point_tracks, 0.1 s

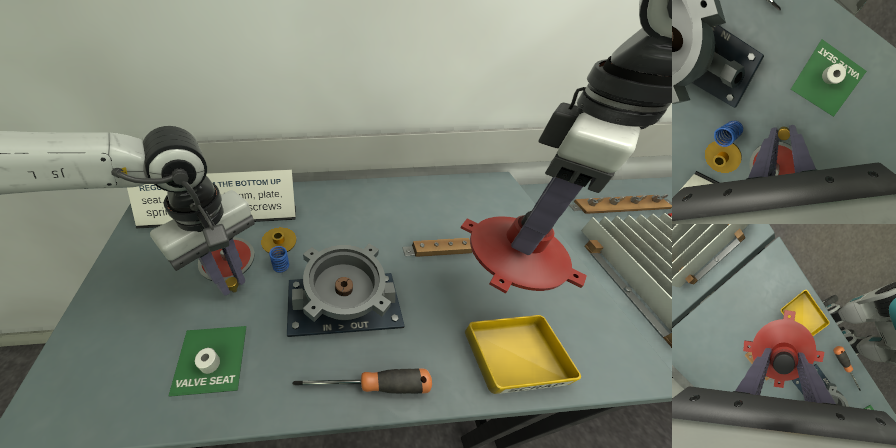R 263 9 398, 0 70 72, -65 55 -53, 47. L -190 104 535, 0 70 72, -71 51 -49, 21. Base. Head 0 46. Camera 489, 0 -70 -72
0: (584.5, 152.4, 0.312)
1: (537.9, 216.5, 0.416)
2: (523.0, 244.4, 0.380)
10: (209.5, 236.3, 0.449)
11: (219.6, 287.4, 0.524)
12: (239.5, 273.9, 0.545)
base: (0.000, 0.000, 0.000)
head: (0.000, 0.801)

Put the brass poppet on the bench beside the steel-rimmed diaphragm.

0: (585.0, 151.8, 0.311)
1: (537.1, 218.1, 0.413)
2: (524.4, 241.8, 0.382)
10: (210.4, 237.3, 0.450)
11: (215.2, 291.7, 0.521)
12: (244.9, 271.5, 0.551)
head: (-0.003, 0.800)
